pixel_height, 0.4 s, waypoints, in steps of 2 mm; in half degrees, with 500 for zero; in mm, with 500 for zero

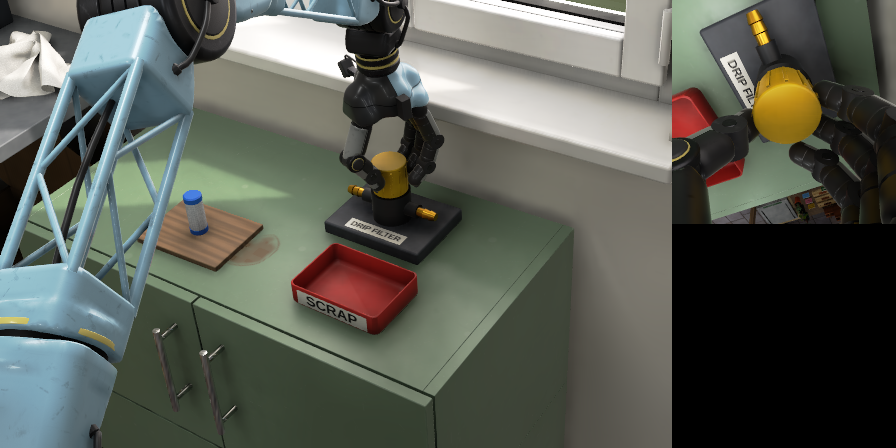R 0 900 1320, 6 100 2, 87 -6 50, 38, tips 0 -30 175, 30 31 178, 0 31 178, -30 16 175. Camera 1815, -6 60 80, 100 9 0

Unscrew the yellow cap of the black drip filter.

R397165458500419501485t500524491i500483495m500484495r500500500
